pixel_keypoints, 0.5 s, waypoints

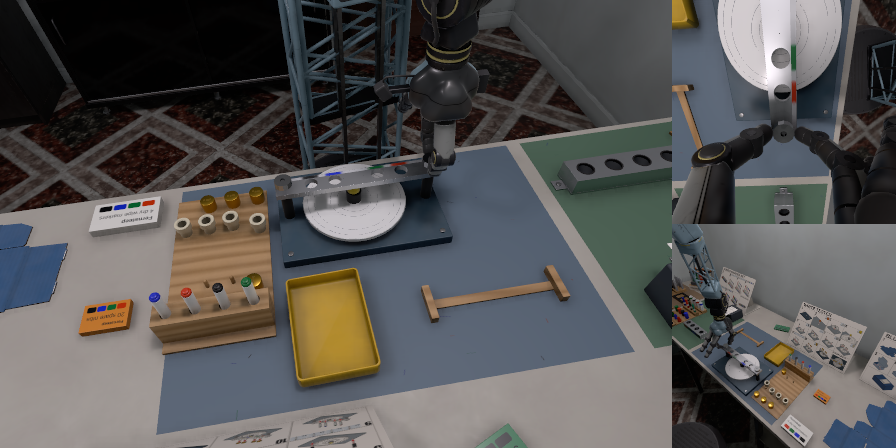R 165 -120 746, 5 63 77, -6 -77 64, 28, tips 0 -27 176, 30 125 157, 0 24 178, -30 121 160. Base. Camera 620, -6 -64 -77

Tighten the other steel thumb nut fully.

R604305501589400514600389487t500527489i500492507m500461481r500494505 B500500500
